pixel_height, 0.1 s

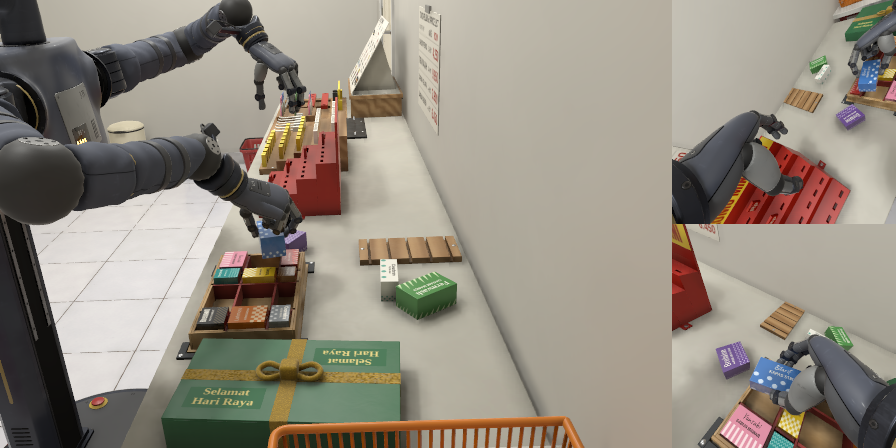R -139 428 1017, -6 92 39, 99 0 16, 36, tips 15 20 124, 25 71 125, 8 72 125, -10 42 56, -22 42 51. L -140 264 1329, 0 100 0, -86 0 50, 71, tips 15 -4 124, 24 -90 126, 6 -90 125, -10 -40 66, -21 -40 60. Base. Camera 535, -2 38 92, 100 4 0

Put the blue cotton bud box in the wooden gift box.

R250241106499508500485t506545481i496476493m498477491r500500500l500500500 L277104272500500500501t500500500i500500500m500500500r500500500l500500499 B500500500
